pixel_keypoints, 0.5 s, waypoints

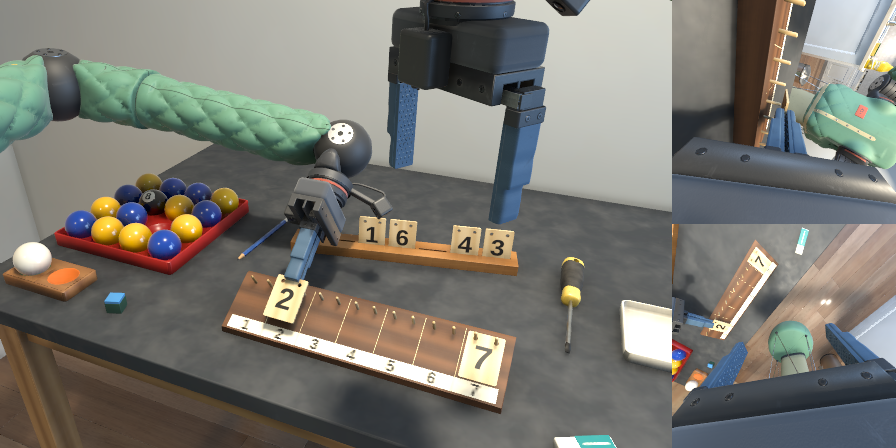R 89 -38 434, 0 88 47, 52 41 -75, 110. L -55 68 746, -32 87 -38, -22 -46 -86, 2. Camera 1316, 0 -88 -48

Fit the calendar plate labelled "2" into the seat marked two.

R628189499561390500672474500 L488464504459571505462579500
